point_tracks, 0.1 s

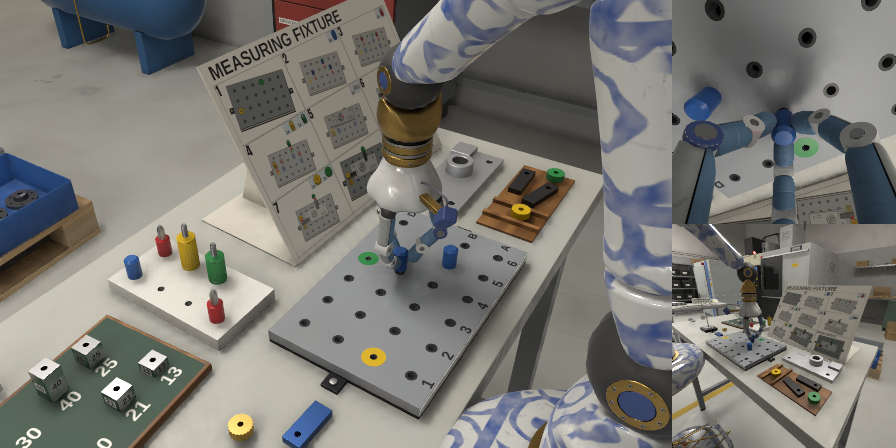R 86 38 852, 1 80 59, -100 -3 6, 15, tips 0 -16 146, 13 8 146, -13 7 146. Base. Camera 593, -1 -80 -60
0: (404.2, 175.1, 0.781)
1: (412.6, 252.1, 0.851)
2: (386.3, 251.2, 0.854)
3: (0.000, -0.016, 0.146)
4: (0.013, 0.008, 0.146)
5: (-0.013, 0.007, 0.146)
base: (0.000, 0.000, 0.000)

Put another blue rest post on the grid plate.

0: (404.0, 178.7, 0.784)
1: (407.0, 254.9, 0.855)
2: (391.5, 254.3, 0.856)
3: (0.000, -0.008, 0.142)
4: (0.002, 0.001, 0.140)
5: (-0.004, 0.002, 0.141)
